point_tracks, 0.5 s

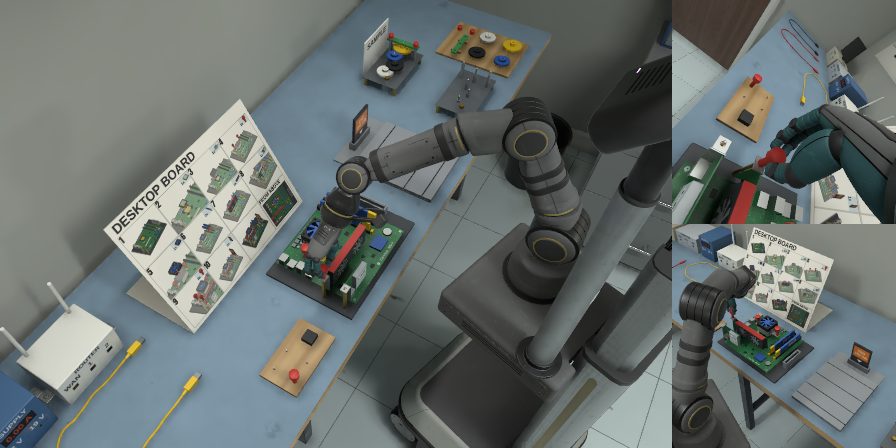R -26 90 1233, 1 60 80, -70 57 -42, 14, tips 11 25 104, 20 51 105, 6 52 105. Base. Camera 1157, 0 -61 -79
0: (320.3, 232.2, 1.138)
1: (328.3, 261.9, 1.241)
2: (316.3, 272.1, 1.226)
3: (0.011, 0.025, 0.104)
4: (0.020, 0.051, 0.105)
5: (0.006, 0.052, 0.105)
base: (0.000, 0.000, 0.000)

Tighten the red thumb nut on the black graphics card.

0: (320.5, 231.4, 1.139)
1: (327.4, 267.4, 1.233)
2: (317.6, 265.8, 1.236)
3: (0.014, 0.036, 0.101)
4: (0.019, 0.046, 0.104)
5: (0.005, 0.048, 0.103)
